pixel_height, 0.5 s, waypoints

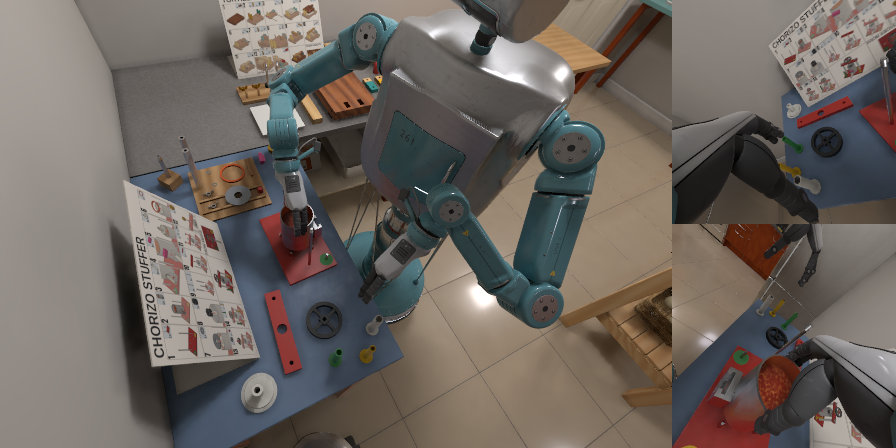R -33 701 482, 0 100 -1, 24 -1 -97, 82, tips 15 -1 125, 21 96 126, 4 96 126. L 165 634 284, 0 100 0, 70 0 71, 96, tips 15 12 123, 21 -106 124, 4 -106 125. Base. Camera 840, 8 83 55, 99 -10 0

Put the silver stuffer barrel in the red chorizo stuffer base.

R297216136500500500485t501538498i499474500m501487500 L381277206 B500500500
